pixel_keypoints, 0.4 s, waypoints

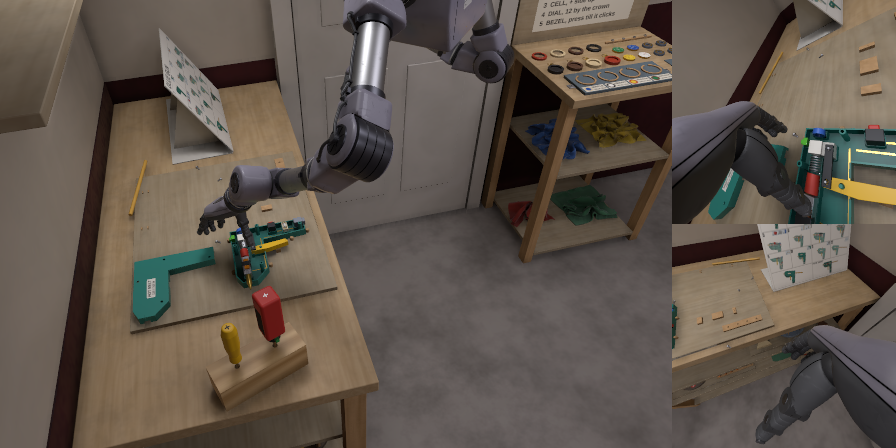R 75 -367 1563, 13 98 14, -81 3 58, 96, tips 15 -12 123, 26 105 124, 5 106 125, -16 106 122, -40 102 103. L -254 22 1309, 2 78 63, 82 35 -46, 96, tips 15 10 124, 25 -98 127, 5 -103 125, -16 -104 122, -39 -100 105. Base. Camera 1846, -4 -73 -68

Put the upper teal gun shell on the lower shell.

R519249500 L340477477375539492327533466t500500500i501496498m500500500r500500499l500500500
